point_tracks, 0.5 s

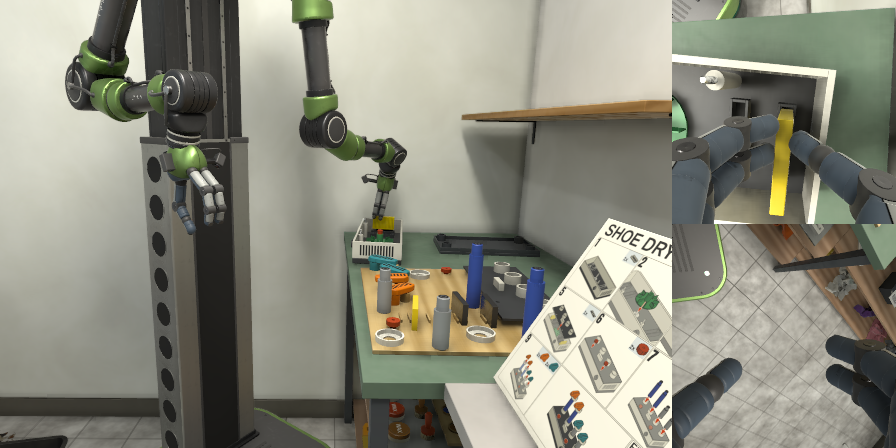R -251 -5 876, 27 96 -4, 73 -23 -65, 60, tips 0 -39 145, 12 38 146, -12 38 146. L 148 -33 1658, -21 96 19, 13 -16 98, 7, tips 0 12 145, 12 -12 146, -12 -12 146. Base. Camera 396, 1 -98 -21
0: (183.5, 159.0, 0.881)
1: (189.2, 225.4, 0.902)
2: (212.4, 215.3, 0.850)
3: (0.000, -0.039, 0.145)
4: (0.012, 0.038, 0.146)
5: (-0.012, 0.038, 0.146)
10: (384.7, 180.5, 1.636)
11: (377.2, 213.2, 1.671)
12: (376.9, 214.3, 1.645)
13: (0.000, 0.012, 0.145)
14: (0.012, -0.012, 0.146)
15: (-0.012, -0.012, 0.146)
base: (0.000, 0.000, 0.000)

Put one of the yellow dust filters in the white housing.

0: (183.6, 158.9, 0.881)
1: (189.2, 225.3, 0.902)
2: (212.5, 215.2, 0.851)
3: (0.000, -0.040, 0.145)
4: (0.012, 0.037, 0.146)
5: (-0.012, 0.037, 0.146)
10: (382.0, 180.7, 1.642)
11: (376.8, 214.1, 1.670)
12: (376.5, 214.7, 1.650)
13: (0.000, 0.007, 0.143)
14: (0.012, -0.007, 0.143)
15: (-0.012, -0.007, 0.145)
